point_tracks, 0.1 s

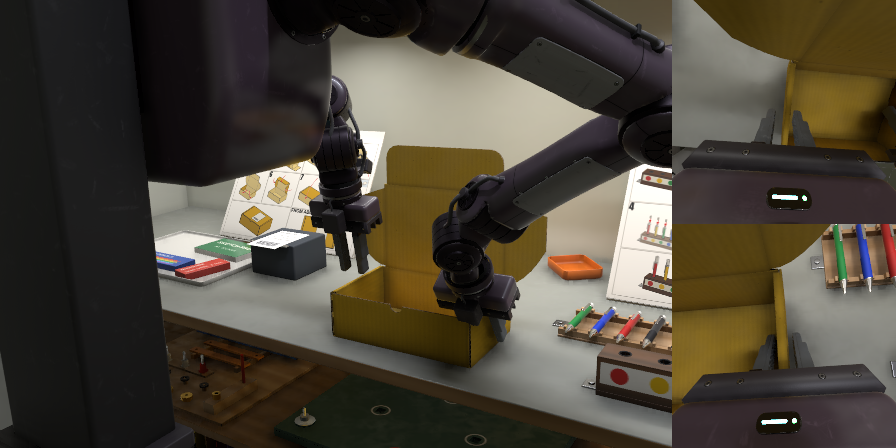R 236 163 1077, 35 67 65, 83 11 -55, 24. L 31 68 1187, 16 90 40, 82 10 -56, 24. Base. Camera 1264, -5 -97 -25
0: (471.2, 281.2, 0.998)
1: (475.3, 326.6, 1.089)
2: (502.6, 332.1, 1.064)
10: (341.8, 198.1, 1.138)
11: (364.1, 264.6, 1.174)
12: (342.1, 261.1, 1.199)
base: (0.000, 0.000, 0.000)

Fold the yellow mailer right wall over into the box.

0: (471.2, 289.7, 0.999)
1: (475.8, 333.4, 1.091)
2: (503.1, 338.9, 1.066)
10: (342.1, 198.0, 1.139)
11: (364.4, 264.5, 1.175)
12: (342.4, 261.0, 1.200)
